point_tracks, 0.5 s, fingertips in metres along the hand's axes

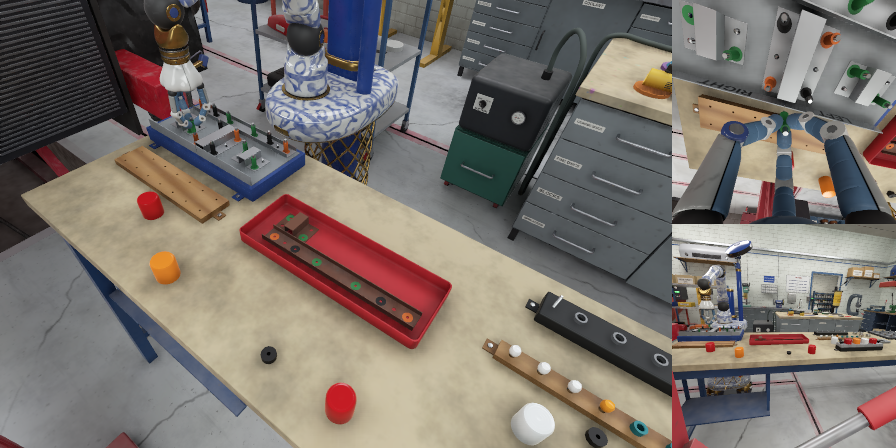R -358 -255 950, -5 71 71, 63 57 -52, 6, tips 0 -10 146, 10 6 146, -10 6 147. Base. Camera 611, 5 -70 -71
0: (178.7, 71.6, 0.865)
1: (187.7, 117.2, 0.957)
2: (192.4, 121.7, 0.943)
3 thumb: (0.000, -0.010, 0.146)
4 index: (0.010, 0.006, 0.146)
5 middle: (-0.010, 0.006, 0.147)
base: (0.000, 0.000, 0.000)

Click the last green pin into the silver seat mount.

0: (168.5, 50.9, 0.946)
1: (177.9, 95.1, 1.036)
2: (182.2, 97.8, 1.028)
3 thumb: (0.000, 0.005, 0.137)
4 index: (-0.008, -0.005, 0.134)
5 middle: (0.009, -0.006, 0.133)
